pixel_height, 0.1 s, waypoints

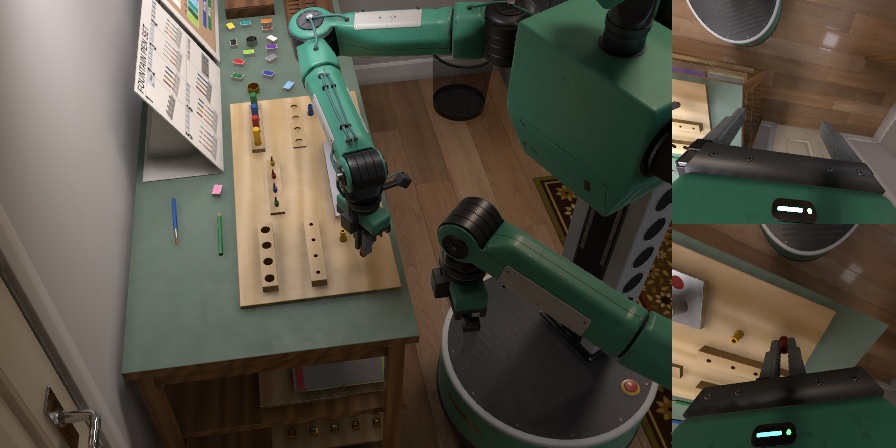R 14 1160 1007, -1 100 -1, 63 0 -78, 11. L 157 986 701, 0 100 0, 13 0 -99, 110. Base. Camera 1230, -3 73 68, 100 4 0

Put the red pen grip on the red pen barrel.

R361238077500471500489 L456316244500499500500 B500499500
